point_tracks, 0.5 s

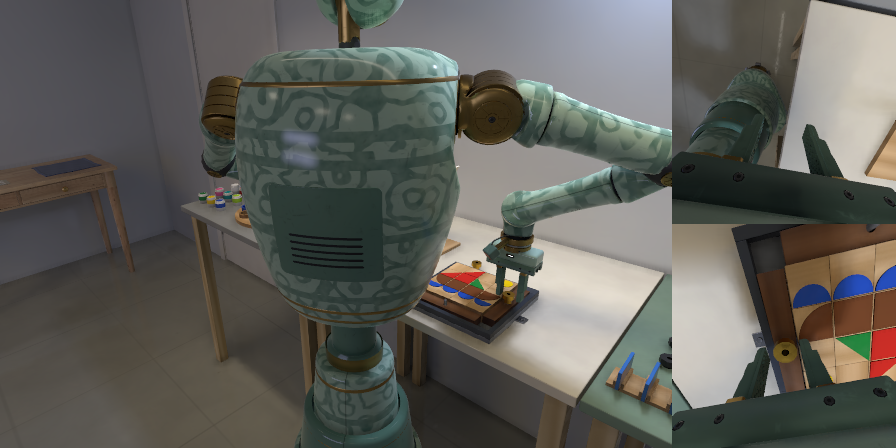R 410 162 1049, 4 92 38, -71 -24 66, 38. L -16 84 1217, 4 92 39, 77 -28 58, 49. Base. Camera 628, -4 -92 -38
0: (514.7, 245.8, 1.003)
1: (521.0, 296.1, 1.030)
2: (497.1, 287.5, 1.069)
10: (327.2, 213.2, 1.169)
11: (338.8, 249.9, 1.237)
12: (319.2, 257.9, 1.197)
base: (0.000, 0.000, 0.000)

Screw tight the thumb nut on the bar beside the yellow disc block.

0: (513.2, 245.5, 1.005)
1: (517.5, 288.6, 1.060)
2: (497.8, 294.3, 1.041)
10: (327.2, 213.2, 1.170)
11: (338.8, 249.9, 1.237)
12: (319.2, 258.0, 1.197)
